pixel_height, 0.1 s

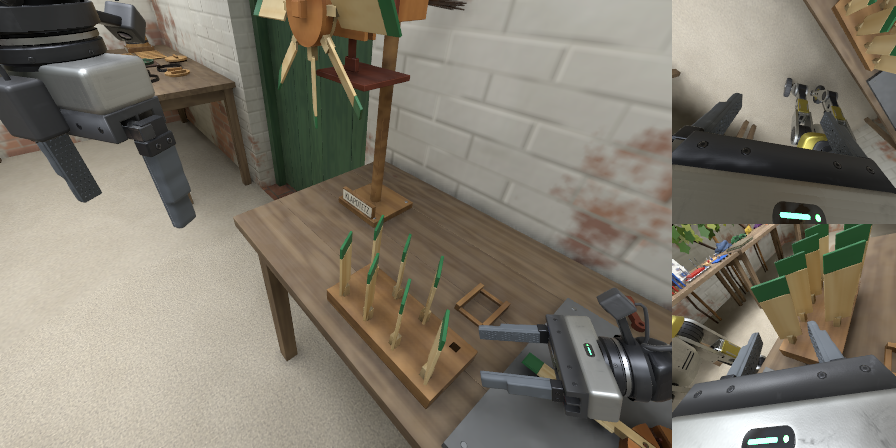R 210 399 205, -89 36 29, 34 9 94, 64. L -196 163 237, 0 100 0, 94 0 -34, 110. Base. Camera 539, 0 63 77, 100 0 0

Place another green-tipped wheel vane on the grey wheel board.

R480354143511505506500 L129198376
